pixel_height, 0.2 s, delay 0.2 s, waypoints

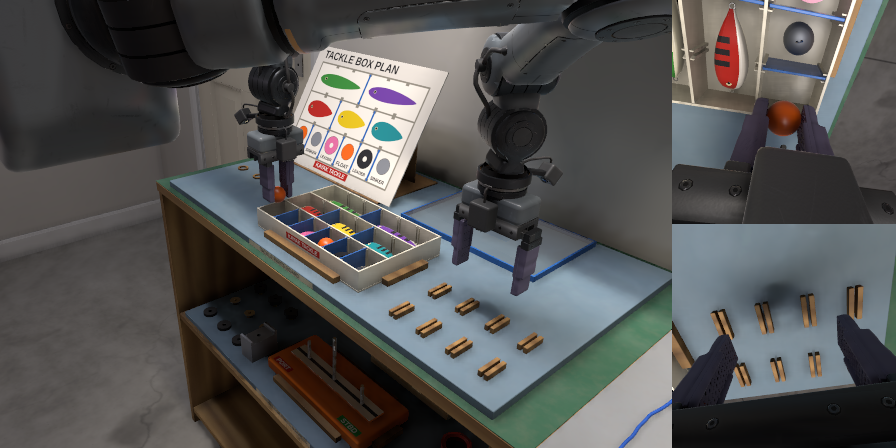R 222 413 683, 0 100 0, 63 0 -78, 93. L -109 425 983, -1 100 1, -78 0 -62, 30. Base. Camera 510, 0 45 89, 100 -1 0

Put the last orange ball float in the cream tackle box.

R488268097500500500500 L277192086500500500471 B500500500
